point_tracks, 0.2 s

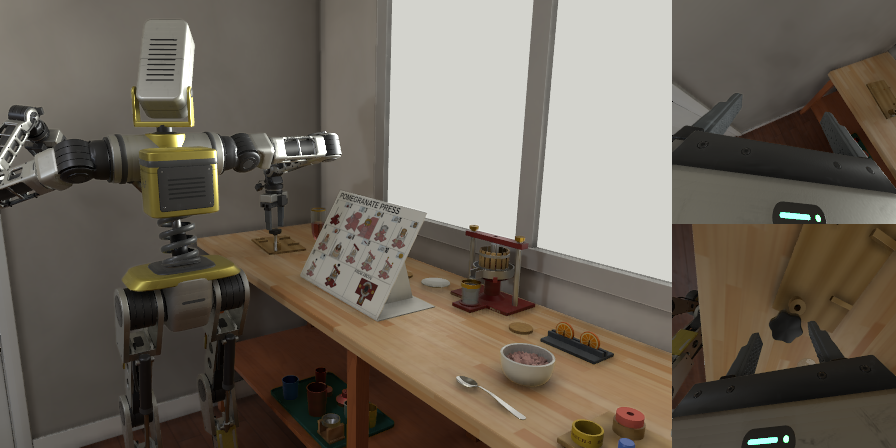R -226 3 1983, 0 97 22, 47 -20 86, 65. L -892 -213 1724, 3 46 89, 100 1 -4, 110. Base. Camera 551, 0 -98 -22
0: (273.1, 191.8, 1.956)
1: (267.3, 226.1, 1.947)
2: (280.3, 221.5, 2.019)
10: (38.5, 134.2, 1.617)
11: (77.7, 157.0, 1.721)
12: (38.2, 156.7, 1.726)
base: (0.000, 0.000, 0.000)

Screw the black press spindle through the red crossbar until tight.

0: (273.5, 194.8, 1.963)
1: (267.3, 228.9, 1.953)
2: (280.6, 224.5, 2.026)
